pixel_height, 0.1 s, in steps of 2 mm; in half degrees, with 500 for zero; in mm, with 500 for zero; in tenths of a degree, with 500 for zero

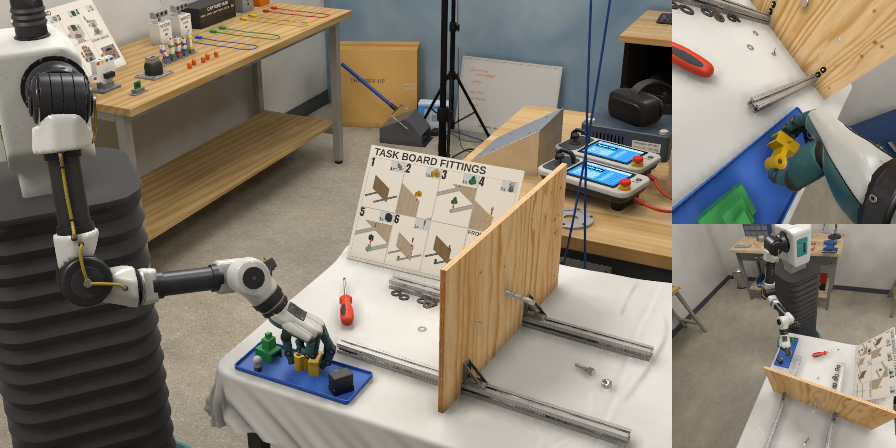R -94 1075 1589, 0 100 0, 99 0 -15, 49, tips 15 15 125, 23 79 126, 6 78 125, -10 40 60, -21 39 55. Base. Camera 1853, -1 44 90, 100 3 0

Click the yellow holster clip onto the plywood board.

R306356391500500500485t504543485i498476494m499477493r500501497l500501498 B500500500
